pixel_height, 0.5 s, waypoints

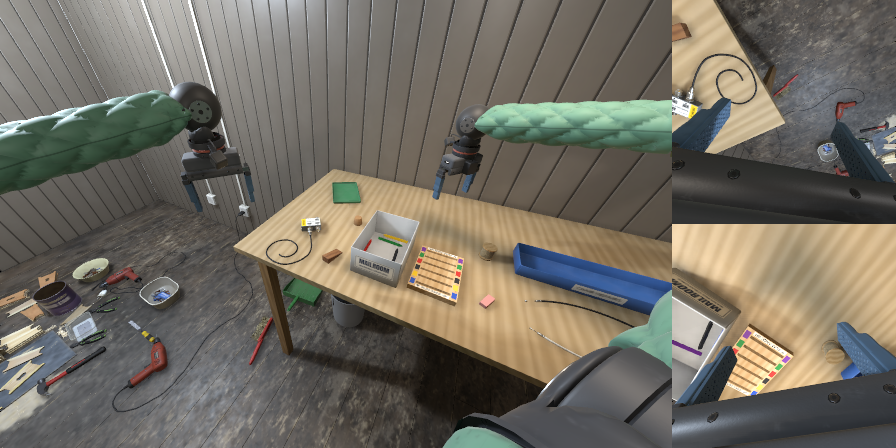R 368 373 670, 0 100 0, 93 0 37, 110. L -269 305 500, 0 100 0, -93 0 -37, 110. Camera 567, 0 60 80, 100 0 0

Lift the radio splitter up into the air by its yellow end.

L233201249496489493500
